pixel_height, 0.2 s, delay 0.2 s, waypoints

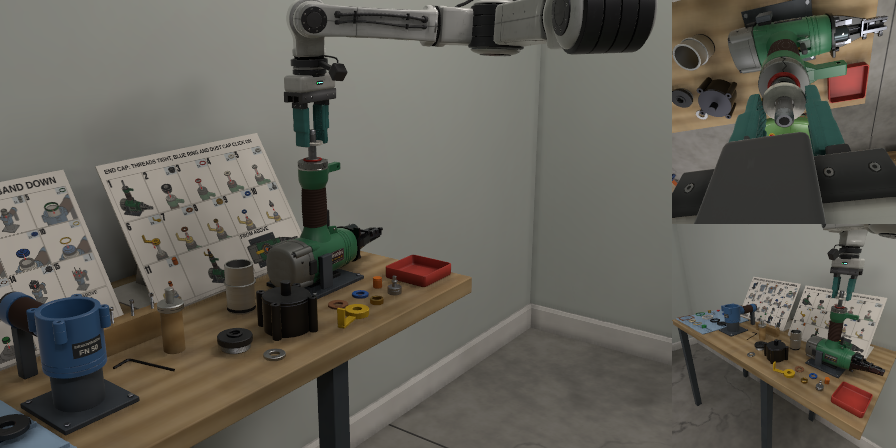R -54 262 1494, 0 100 0, 66 0 75, 41. Camera 555, -1 28 96, 100 3 0

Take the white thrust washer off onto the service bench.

R310118331500500499491
